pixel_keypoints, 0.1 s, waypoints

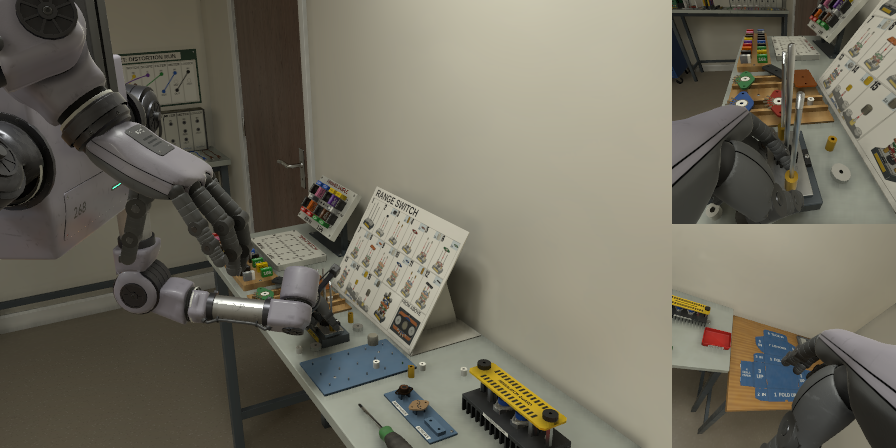R -152 30 645, 4 94 33, 99 0 -12, 96, tips 15 -12 123, 26 105 124, 5 106 125, -16 106 122, -40 102 103. L -14 228 1481, 54 67 50, 55 16 -82, 11, tips 15 -27 125, 22 -63 124, 5 -43 72, -11 -40 64, -27 -38 58. Base. Camera 752, -4 -94 -33

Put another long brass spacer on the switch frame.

R333368500 L463599500498650499488643503t500499500i501493501m500500502r500500502l500500501 B500500500
